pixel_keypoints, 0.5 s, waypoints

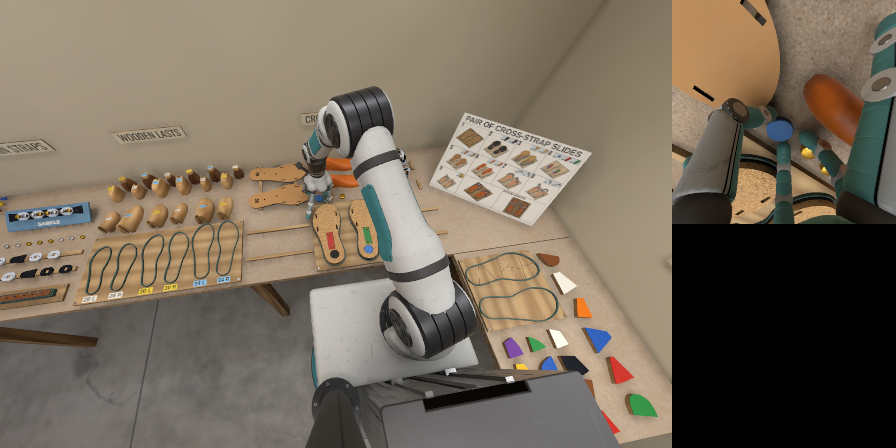R -69 -115 1038, 0 49 87, 100 5 -2, 37, tips 0 -27 146, 113 -36 129, 16 22 146, -16 21 146, -109 -35 133. Base. Camera 862, 0 -49 -87

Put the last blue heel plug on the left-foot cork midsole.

R480432501477459501487459501t500503500i500500500m496494500r502498500l496498496 B500500500
